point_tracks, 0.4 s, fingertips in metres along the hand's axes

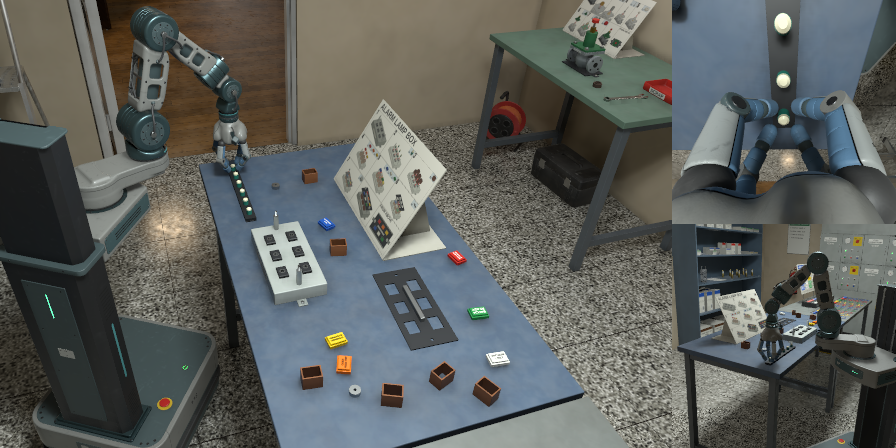R -333 -194 1924, -3 80 60, -89 -29 34, 29, tips 0 -23 158, 26 0 158, 0 26 158, -26 0 158. Base. Camera 1045, 3 -80 -60
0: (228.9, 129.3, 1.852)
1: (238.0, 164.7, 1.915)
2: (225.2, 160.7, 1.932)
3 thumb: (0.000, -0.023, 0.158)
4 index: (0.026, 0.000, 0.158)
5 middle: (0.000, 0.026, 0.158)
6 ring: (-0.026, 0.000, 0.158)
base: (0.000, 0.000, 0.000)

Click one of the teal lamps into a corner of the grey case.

0: (228.8, 129.6, 1.852)
1: (234.2, 163.7, 1.920)
2: (229.0, 162.1, 1.927)
3 thumb: (0.000, -0.012, 0.157)
4 index: (0.014, 0.000, 0.158)
5 middle: (0.000, 0.014, 0.158)
6 ring: (-0.014, 0.000, 0.158)
